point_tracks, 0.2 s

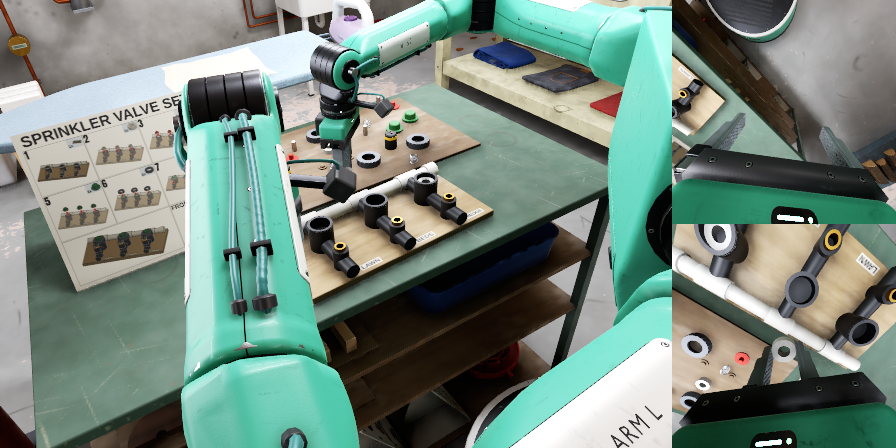R 15 -111 996, 7 79 61, -29 60 -75, 33. L -71 71 559, 9 79 61, -37 59 -72, 110. Base. Camera 629, -8 -79 -61
0: (338.5, 112.0, 0.923)
1: (346.0, 160.9, 1.016)
2: (338.7, 174.6, 0.977)
10: (251.1, 198.8, 0.486)
11: (242.3, 330.0, 0.512)
12: (295.9, 250.2, 0.605)
base: (0.000, 0.000, 0.000)

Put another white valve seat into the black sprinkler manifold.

0: (357.7, 118.7, 0.895)
1: (363.7, 169.3, 0.986)
2: (357.6, 182.1, 0.950)
10: (251.1, 198.9, 0.486)
11: (242.2, 330.0, 0.512)
12: (295.8, 250.3, 0.606)
